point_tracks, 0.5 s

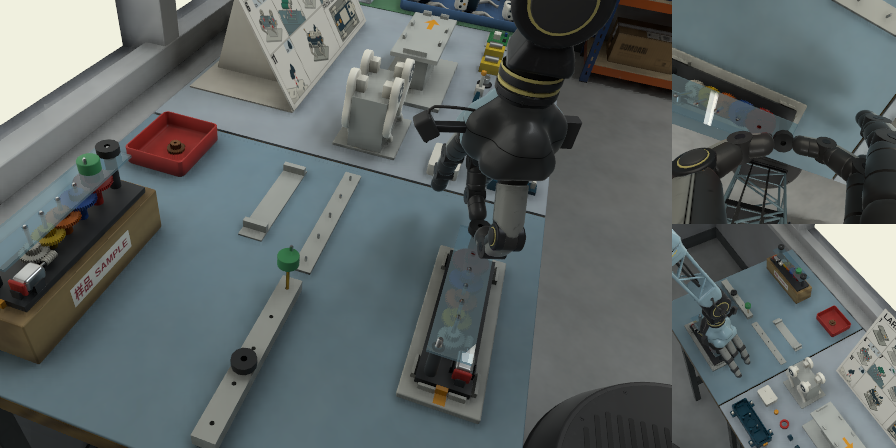R 167 6 670, -8 75 66, -3 -66 75, 19, tips 0 -23 157, 30 96 176, 0 19 159, -30 108 170. Camera 502, 8 -75 -66
0: (507.6, 141.5, 0.591)
1: (482.4, 240.2, 0.655)
2: (475.1, 217.5, 0.685)
3: (0.000, -0.023, 0.157)
4: (0.030, 0.096, 0.176)
5: (0.000, 0.019, 0.159)
6: (-0.030, 0.108, 0.170)

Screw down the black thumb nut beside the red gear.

0: (509.5, 143.0, 0.591)
1: (472.1, 233.0, 0.665)
2: (487.5, 226.8, 0.676)
3: (0.000, -0.016, 0.154)
4: (0.030, 0.094, 0.177)
5: (0.000, 0.010, 0.155)
6: (-0.030, 0.109, 0.170)
